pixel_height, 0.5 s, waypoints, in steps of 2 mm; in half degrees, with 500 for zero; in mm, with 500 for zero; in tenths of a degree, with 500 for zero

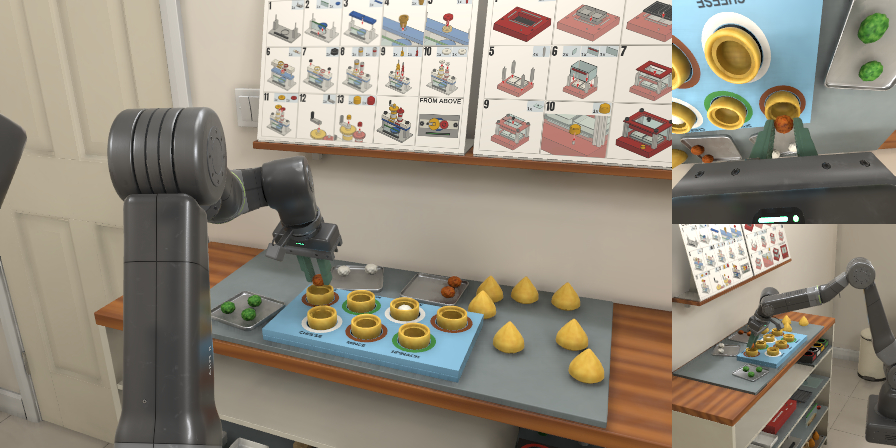R -51 483 1013, 16 93 34, -91 0 42, 25. Base. Camera 1385, -1 35 94, 100 4 0

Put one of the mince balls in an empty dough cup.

R318280446500500500515
